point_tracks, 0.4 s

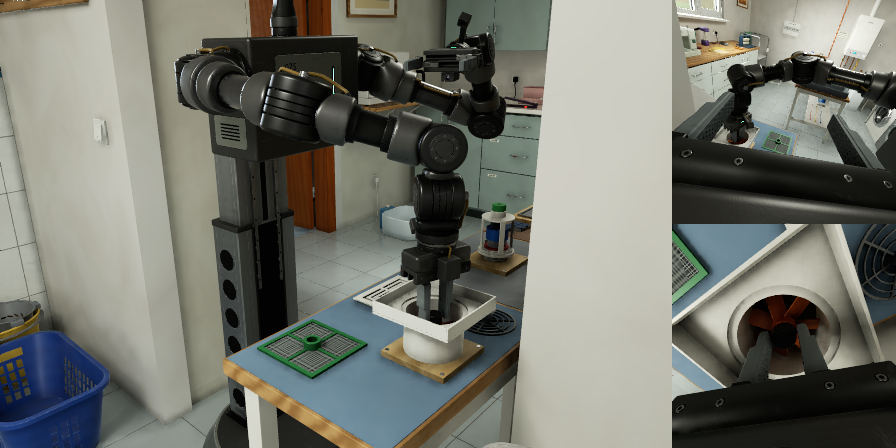R 169 152 964, 2 95 32, 88 -17 44, 31. L 207 -331 1174, -50 35 -79, -86 -13 49, 110. Base. Camera 1389, -2 -95 -32
0: (435.5, 246.5, 0.925)
1: (421.0, 315.3, 0.952)
2: (445.0, 308.3, 0.975)
10: (453.2, 57.7, 1.269)
11: (405.3, 64.8, 1.206)
12: (464.4, 64.3, 1.143)
base: (0.000, 0.000, 0.000)

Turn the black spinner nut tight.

0: (435.2, 246.0, 0.926)
1: (418.0, 315.2, 0.952)
2: (447.3, 307.3, 0.976)
10: (452.9, 57.7, 1.270)
11: (405.1, 64.8, 1.207)
12: (464.0, 64.2, 1.143)
